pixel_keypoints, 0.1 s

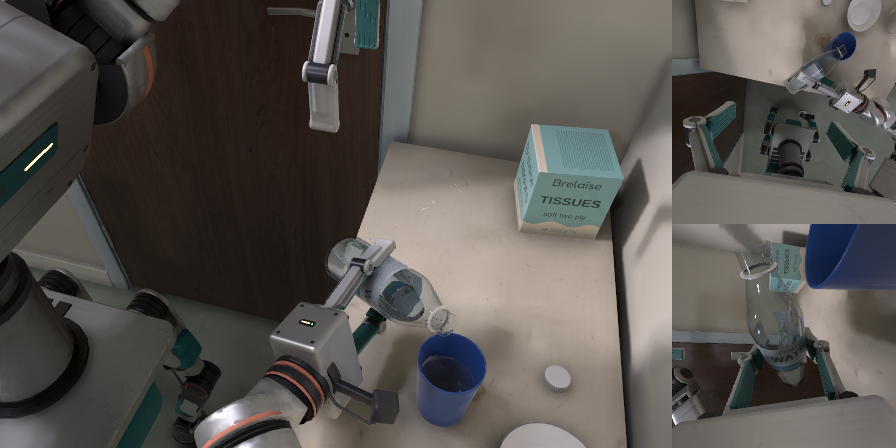R 59 62 665, 52 -52 68, 21 85 49, 60. L 12 -142 553, 1 69 72, -28 70 -66, 144. Camera 629, -1 -69 -72

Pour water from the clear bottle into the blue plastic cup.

R497673496542540506557618494 L511123500
